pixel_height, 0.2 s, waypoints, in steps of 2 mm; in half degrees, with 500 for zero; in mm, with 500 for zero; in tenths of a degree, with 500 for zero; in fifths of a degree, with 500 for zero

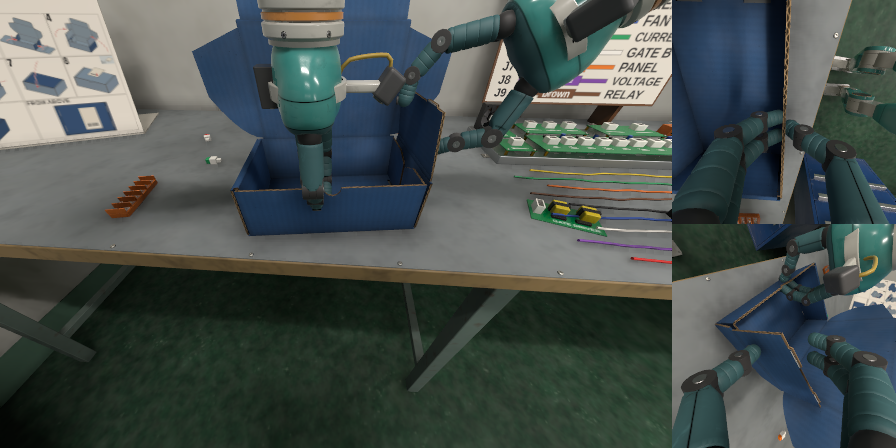R 105 84 274, -72 68 17, -61 -73 31, 52, tips 0 -35 146, 12 34 146, -12 34 146. L -24 158 227, 0 100 4, 5 4 -100, 0, tips 0 7 145, 12 -7 146, -12 -7 146. Base. Head 0 42. Camera 1024, 0 67 74, 100 0 0

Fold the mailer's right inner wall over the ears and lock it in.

R409122468500500500499t500501500i500500500m500500500 L315195433500500500500t500476486i500520490m500519490 B500500500 E500500
